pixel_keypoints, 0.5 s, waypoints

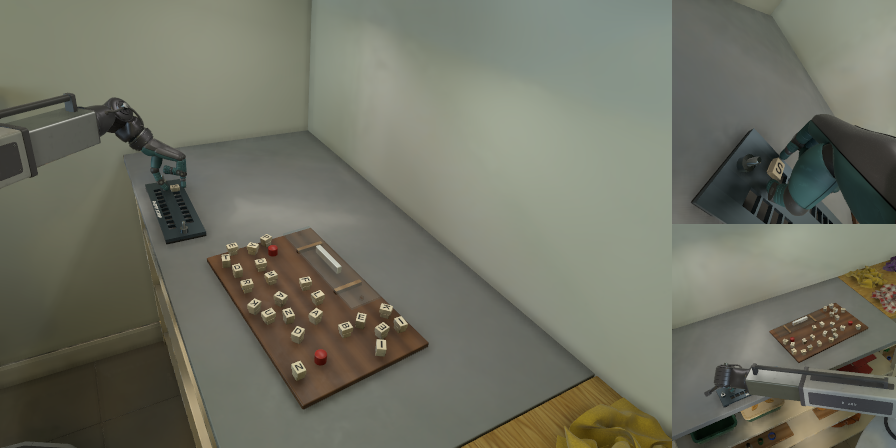R -440 -108 1270, 7 94 35, 89 -21 40, 14, tips 15 23 122, 15 70 123, 7 33 75, -8 29 69, -17 31 60. Base. Camera 654, 6 -84 -54

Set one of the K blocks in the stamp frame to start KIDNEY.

R338371457338439464348437457t500501501i500501500m500502508r499502507l500500509
